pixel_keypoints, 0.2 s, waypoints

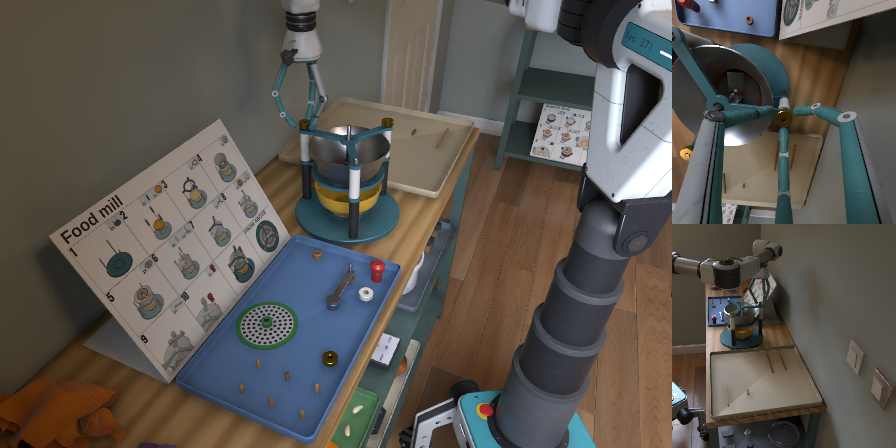R -70 -227 1114, -1 79 61, -68 -45 58, 33, tips 0 -23 199, 20 12 199, -20 11 199. Base. Camera 717, 1 -79 -61

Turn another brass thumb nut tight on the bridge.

R466268500478347512457346488t500503500i497498500m502499500 B500500500
